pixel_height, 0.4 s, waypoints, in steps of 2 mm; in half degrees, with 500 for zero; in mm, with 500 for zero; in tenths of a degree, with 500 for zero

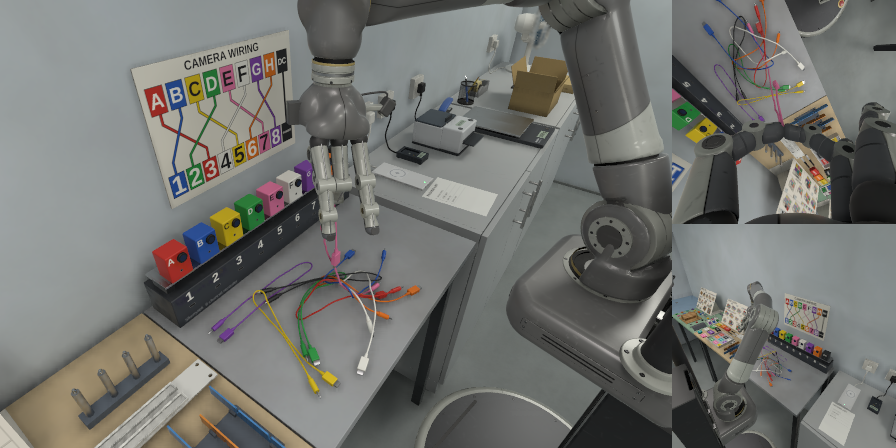R -10 347 539, -4 99 -10, 34 -8 -94, 0, tips 0 -12 159, 30 108 170, 0 8 161, -30 94 177. Base. Camera 1558, 0 60 80, 100 -1 0

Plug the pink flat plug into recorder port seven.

R263262588489496526500t500511493i500499501m500483489r500501499 B500500500
